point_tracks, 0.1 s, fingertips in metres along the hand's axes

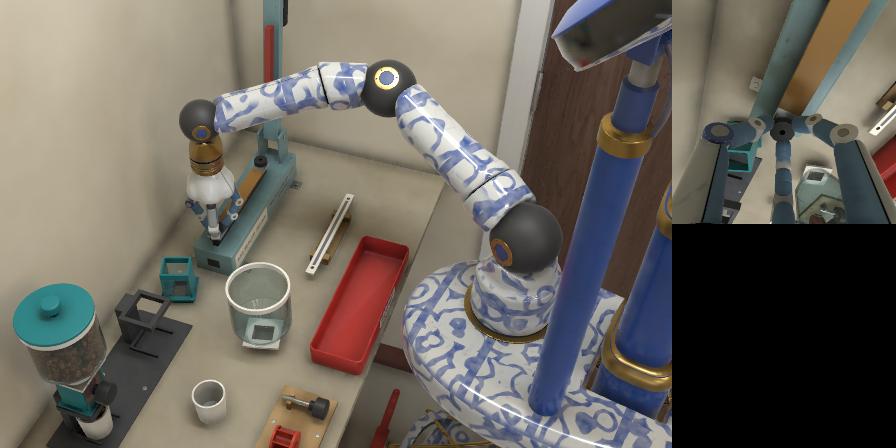R -230 2 1604, 1 71 70, 90 29 -31, 23, tips 0 -21 147, 16 9 146, -17 9 146. Base. Camera 2022, -1 -71 -71
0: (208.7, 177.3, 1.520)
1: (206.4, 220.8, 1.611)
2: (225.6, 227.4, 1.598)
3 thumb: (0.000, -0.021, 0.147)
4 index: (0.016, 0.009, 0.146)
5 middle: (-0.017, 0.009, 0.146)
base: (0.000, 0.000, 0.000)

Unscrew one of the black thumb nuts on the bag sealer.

0: (208.3, 177.8, 1.521)
1: (206.3, 220.8, 1.613)
2: (225.8, 228.2, 1.598)
3 thumb: (0.000, -0.023, 0.147)
4 index: (0.018, 0.010, 0.146)
5 middle: (-0.018, 0.010, 0.146)
